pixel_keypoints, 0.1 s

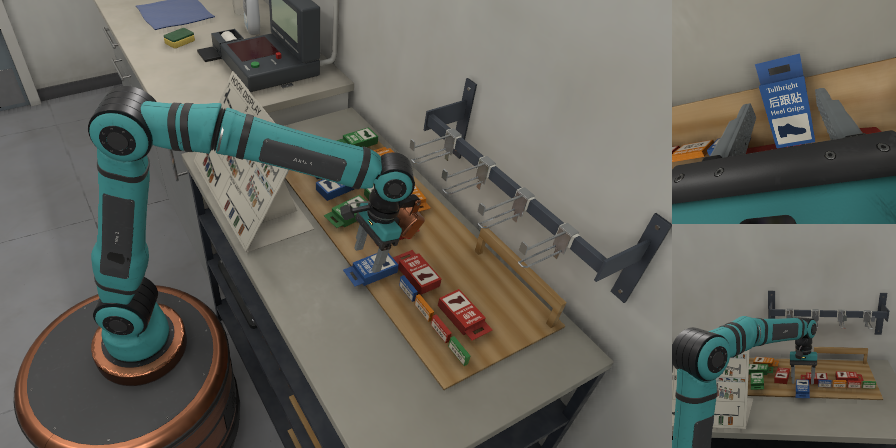R 76 75 1316, -20 78 60, -48 -61 63, 69. Base. Camera 1031, 3 -73 -69

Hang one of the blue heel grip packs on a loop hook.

R542499512539576512519539511 B500500500
